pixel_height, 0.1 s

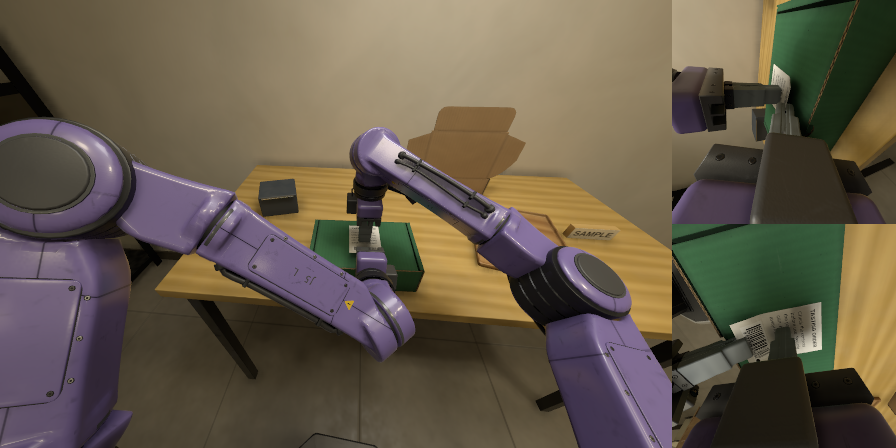R 69 370 397, 0 100 2, 6 -2 100, 0. L 64 367 338, 4 38 92, -2 92 -38, 0. Base. Head 9 40. Camera 461, 0 64 77, 100 0 0

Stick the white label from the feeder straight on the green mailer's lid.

R363238083500500500500 L364252096500500500499
